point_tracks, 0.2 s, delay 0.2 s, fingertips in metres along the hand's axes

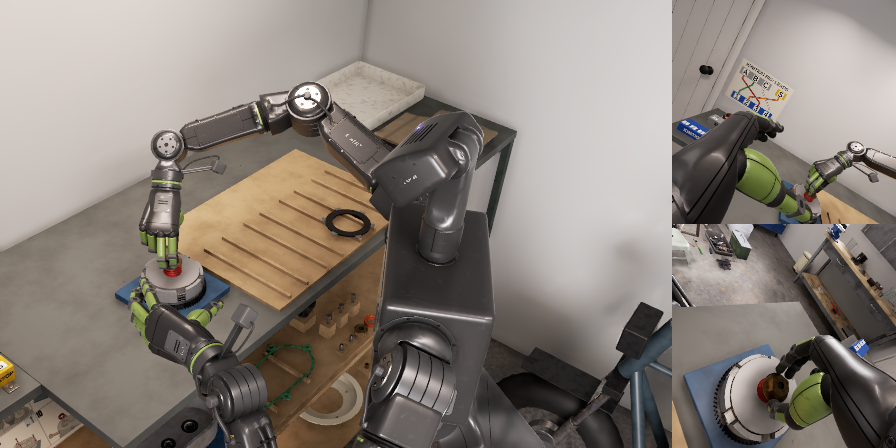R -337 65 1581, -7 81 57, -2 58 -82, 35, tips 15 21 124, 24 71 125, 6 72 125, -10 40 66, -21 39 60. L -240 112 1192, -7 -38 92, 95 26 18, 96, tips 15 12 123, 21 -106 124, 4 -106 125, -13 -107 122, -28 -104 102. Base. Camera 1107, 9 -81 -58
0: (167.5, 206.2, 1.512)
1: (173.0, 246.6, 1.603)
2: (167.8, 263.0, 1.558)
3 thumb: (0.015, 0.021, 0.124)
4 index: (0.024, 0.071, 0.125)
5 middle: (0.006, 0.072, 0.125)
6 ring: (-0.010, 0.040, 0.066)
7 little: (-0.021, 0.039, 0.060)
10: (169.6, 334.9, 1.081)
11: (216.2, 304.5, 1.203)
12: (142.3, 285.9, 1.182)
13 thumb: (0.015, 0.012, 0.123)
14 index: (0.021, -0.106, 0.124)
15 middle: (0.004, -0.106, 0.125)
16 ring: (-0.013, -0.107, 0.122)
17 little: (-0.028, -0.104, 0.102)
base: (0.000, 0.000, 0.000)

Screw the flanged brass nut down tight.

0: (167.8, 206.1, 1.511)
1: (173.3, 248.2, 1.597)
2: (168.1, 260.8, 1.563)
3 thumb: (0.015, 0.027, 0.124)
4 index: (0.024, 0.063, 0.125)
5 middle: (0.005, 0.069, 0.125)
10: (169.4, 335.1, 1.081)
11: (216.0, 304.5, 1.203)
12: (142.1, 286.0, 1.182)
